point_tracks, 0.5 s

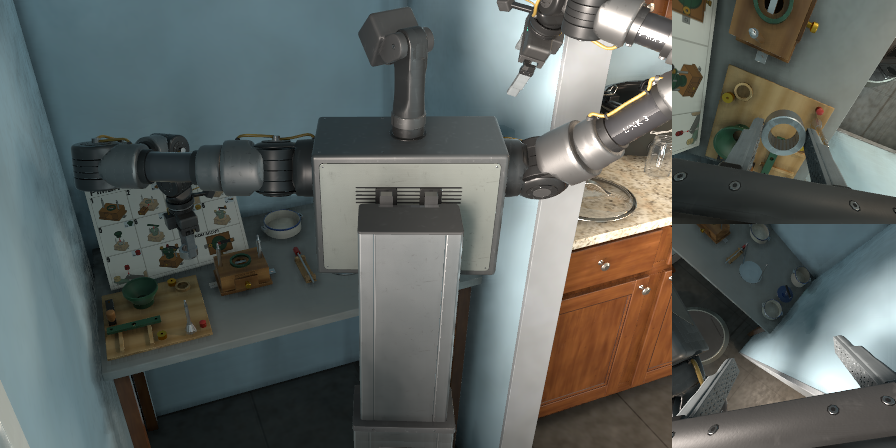R 369 -318 1347, -15 41 90, 26 -86 43, 110. L -387 61 1746, 3 83 55, 49 47 -74, 47. Base. Camera 1201, -3 -83 -55
0: (542.3, 26.4, 1.239)
1: (512.5, 91.3, 1.319)
2: (521.4, 42.4, 1.375)
10: (180.4, 207.5, 1.680)
11: (191.8, 252.6, 1.722)
12: (183.6, 240.0, 1.771)
base: (0.000, 0.000, 0.000)

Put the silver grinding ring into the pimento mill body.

0: (542.5, 26.5, 1.239)
1: (512.7, 91.3, 1.319)
2: (521.6, 42.5, 1.376)
10: (224.4, 197.0, 1.784)
11: (233.5, 238.8, 1.829)
12: (225.9, 229.0, 1.871)
